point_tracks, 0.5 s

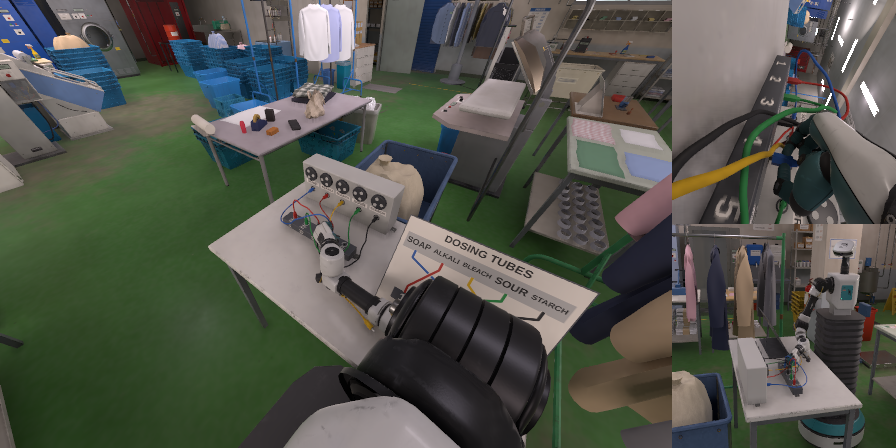R -13 34 884, 45 -18 87, -80 -52 31, 1, tips 16 35 106, 18 58 109, 6 45 63, -11 43 56, -22 42 51. Base. Head -49 44. Camera 1515, 0 -72 -70
0: (315.6, 239.0, 0.779)
1: (333.8, 233.1, 0.881)
2: (329.5, 230.2, 0.887)
3: (0.016, 0.035, 0.106)
4: (0.018, 0.058, 0.109)
5: (0.006, 0.045, 0.063)
6: (-0.011, 0.043, 0.056)
7: (-0.022, 0.042, 0.051)
base: (0.000, 0.000, 0.000)
head: (-0.849, 0.763)

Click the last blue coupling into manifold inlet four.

0: (316.6, 240.7, 0.784)
1: (334.5, 234.8, 0.885)
2: (330.6, 232.1, 0.892)
3: (0.021, 0.057, 0.091)
4: (0.024, 0.034, 0.092)
5: (0.006, 0.044, 0.063)
